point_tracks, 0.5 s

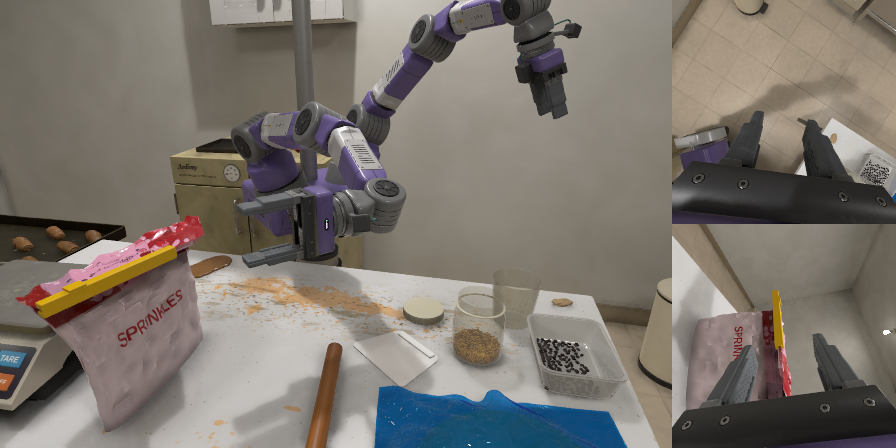R -119 15 615, -87 20 -46, -3 -93 -36, 66. L 456 -242 933, 40 84 36, 9 35 -93, 47. Camera 457, -3 -93 -36
0: (324.8, 217.1, 0.670)
1: (252.4, 261.7, 0.630)
2: (246.3, 204.9, 0.600)
10: (537.2, 53.1, 0.890)
11: (559.7, 110.5, 0.902)
12: (542.3, 106.9, 0.964)

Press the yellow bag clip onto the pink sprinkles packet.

done
